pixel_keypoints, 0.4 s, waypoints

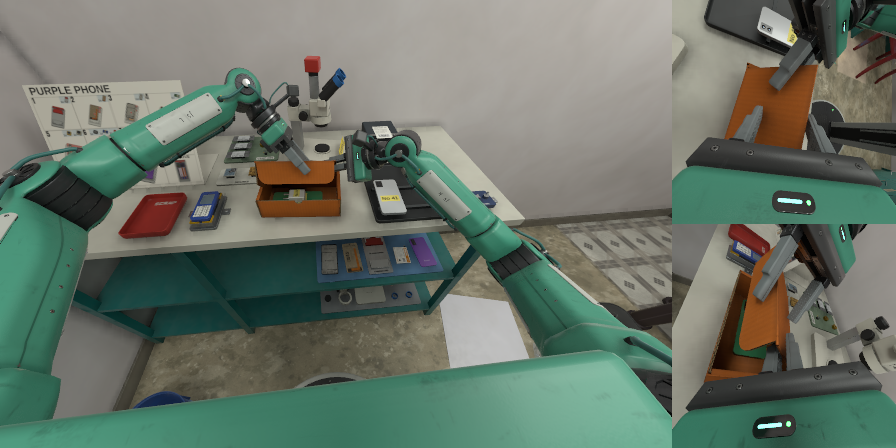R -27 -157 611, -86 6 51, -8 -100 -2, 7. L -82 -157 591, 60 64 48, 10 54 -84, 62. Base. Camera 470, 0 -67 -74

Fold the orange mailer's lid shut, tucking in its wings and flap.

R530399497491430497488393495 L435356507468419514468406502 B500500500
